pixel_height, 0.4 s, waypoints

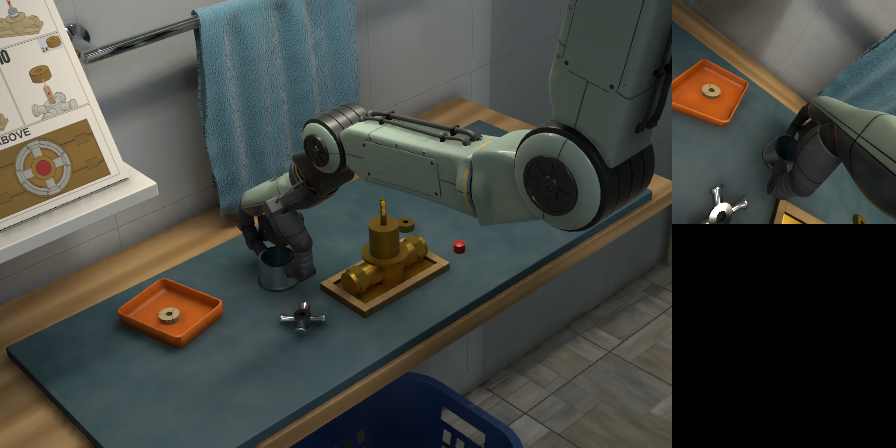R -121 777 1143, 0 100 0, -65 0 76, 27, tips 22 24 130, 22 87 130, 8 52 87, -13 49 77. Camera 814, -3 53 85, 100 6 0

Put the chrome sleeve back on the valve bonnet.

R277257051500500500484t501509497i501493498m500500494r500501495
